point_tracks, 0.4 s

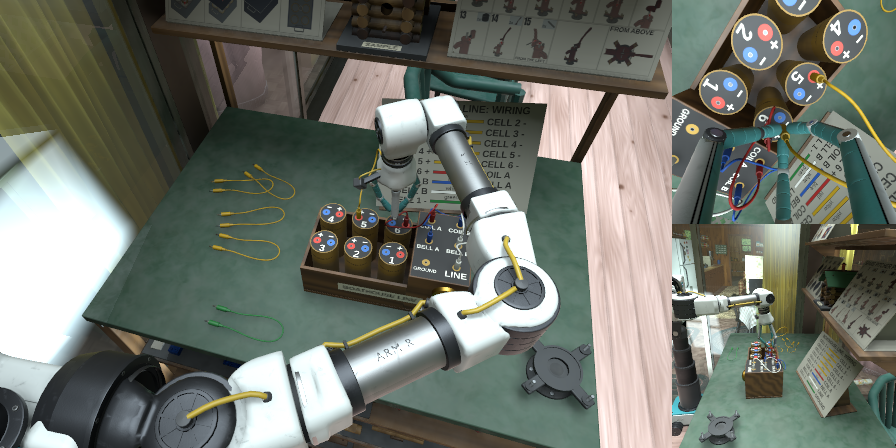R 133 -33 1023, 9 46 88, 8 -89 46, 8, tips 0 -10 199, 10 4 200, -10 4 200. Base. Camera 992, -3 -62 -78
0: (394.9, 179.7, 0.918)
1: (393.2, 214.0, 1.017)
2: (393.4, 203.3, 1.030)
3: (0.000, -0.010, 0.199)
4: (0.010, 0.004, 0.200)
5: (-0.010, 0.004, 0.200)
base: (0.000, 0.000, 0.000)

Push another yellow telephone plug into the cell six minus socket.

0: (396.3, 184.6, 0.927)
1: (392.5, 216.6, 1.028)
2: (392.6, 209.0, 1.037)
3: (0.000, -0.005, 0.197)
4: (0.000, 0.000, 0.196)
5: (0.000, 0.000, 0.197)
